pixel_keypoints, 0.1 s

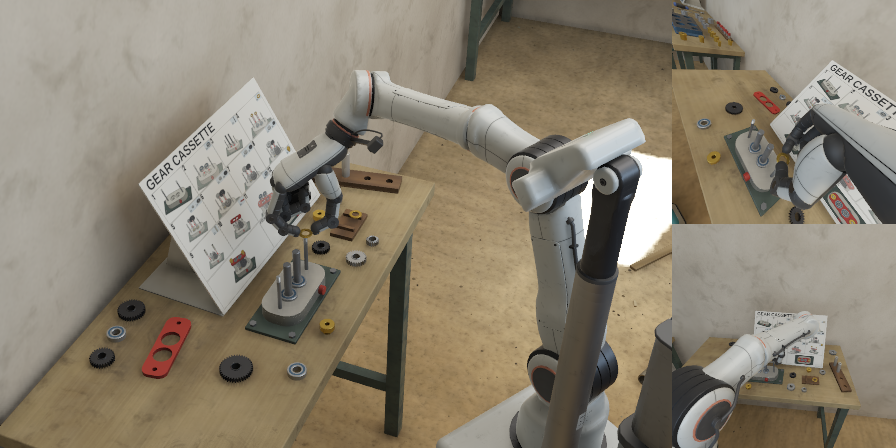R -59 20 1795, 3 90 43, -98 11 -16, 8, tips 25 45 155, 25 85 157, 9 64 90, -14 60 80, -31 59 72. Base. Camera 1246, -1 -79 -62

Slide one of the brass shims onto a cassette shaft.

R453444478462532478451534479t500508497i501493497m500500500r500500500l501500500 B500500500
